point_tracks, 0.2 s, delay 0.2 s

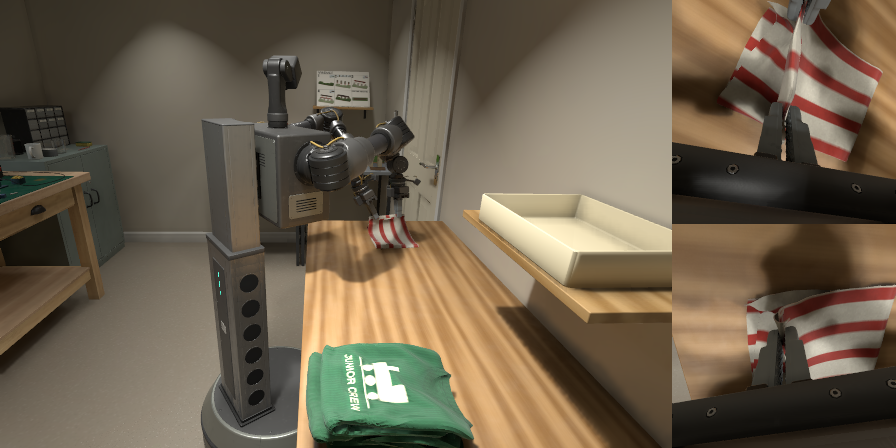R 263 -41 1560, 5 98 18, 33 16 -93, 5. L 161 -33 1522, 46 83 31, 33 17 -93, 6. Base. Camera 566, 2 -94 -34
0: (396.8, 185.0, 1.538)
1: (395.8, 212.9, 1.572)
2: (398.7, 213.7, 1.548)
10: (361.2, 190.0, 1.485)
11: (375.4, 215.4, 1.510)
12: (372.7, 214.5, 1.534)
base: (0.000, 0.000, 0.000)

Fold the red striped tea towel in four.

0: (397.8, 187.9, 1.549)
1: (397.5, 215.7, 1.582)
2: (399.4, 216.5, 1.560)
10: (360.7, 191.7, 1.521)
11: (374.6, 217.0, 1.536)
12: (372.8, 216.0, 1.563)
